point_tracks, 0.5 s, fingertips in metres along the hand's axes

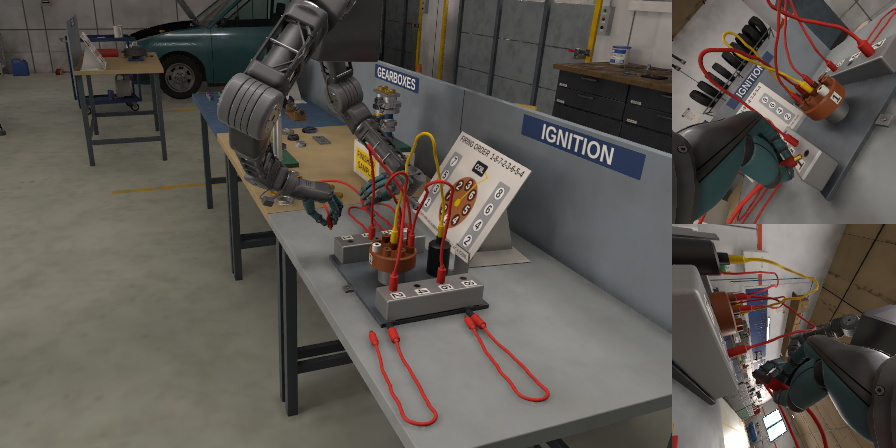R 87 -63 1617, -82 50 -28, 8 -38 -92, 10, tips 15 35 124, 21 60 126, 4 60 125, -13 56 122. L -20 -9 1498, 32 72 61, -95 28 16, 10, tips 15 -36 124, 21 -61 126, 4 -61 125, -13 -55 121. Base. Camera 1500, 2 -92 -39
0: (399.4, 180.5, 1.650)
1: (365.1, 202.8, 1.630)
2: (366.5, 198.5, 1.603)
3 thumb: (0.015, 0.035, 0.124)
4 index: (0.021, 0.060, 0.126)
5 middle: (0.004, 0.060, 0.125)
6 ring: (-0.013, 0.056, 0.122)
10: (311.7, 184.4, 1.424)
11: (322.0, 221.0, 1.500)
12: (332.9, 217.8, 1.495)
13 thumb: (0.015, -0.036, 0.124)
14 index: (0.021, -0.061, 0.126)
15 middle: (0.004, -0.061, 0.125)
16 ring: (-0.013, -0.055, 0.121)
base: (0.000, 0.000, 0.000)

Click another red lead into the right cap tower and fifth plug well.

0: (406.7, 183.8, 1.647)
1: (371.3, 196.5, 1.603)
2: (374.5, 194.6, 1.585)
3 thumb: (0.016, 0.052, 0.118)
4 index: (0.020, 0.048, 0.122)
5 middle: (0.004, 0.056, 0.123)
6 ring: (-0.012, 0.054, 0.121)
10: (314.0, 195.1, 1.360)
11: (332.2, 223.3, 1.451)
12: (339.3, 221.5, 1.443)
13 thumb: (0.017, -0.057, 0.116)
14 index: (0.020, -0.046, 0.121)
15 middle: (0.004, -0.055, 0.122)
16 ring: (-0.012, -0.055, 0.121)
